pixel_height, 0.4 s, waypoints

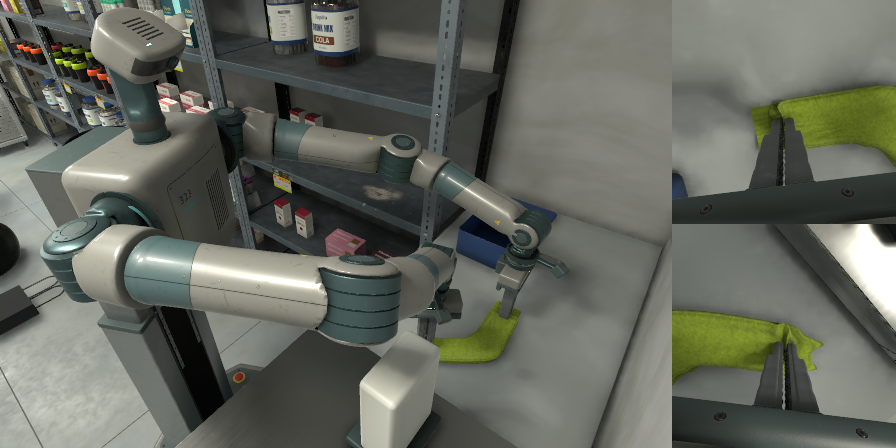R 169 800 608, 0 100 0, -100 0 7, 4. L 390 800 700, 0 100 0, -62 0 -78, 4. Base. Camera 819, -3 59 81, 100 5 0

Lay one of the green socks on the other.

R417344016500500500528 L506309016500500500520 B500500500
